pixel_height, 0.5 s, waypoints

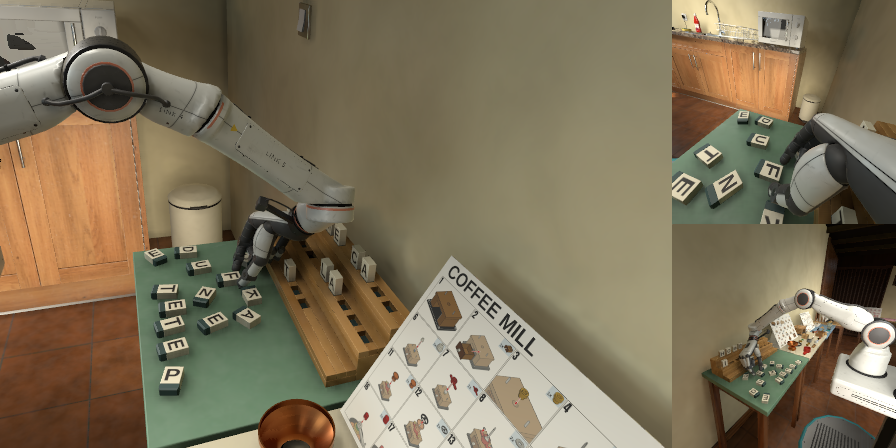R -158 597 909, -44 89 -14, -37 -3 93, 20, tips 22 37 177, 21 96 178, 9 61 106, -14 57 94, -31 56 85. Base. Camera 620, 4 46 89, 100 -8 0

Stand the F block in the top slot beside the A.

R240271023500501501491t500505500i500492500m500500500r500501500l500500500 B500500500
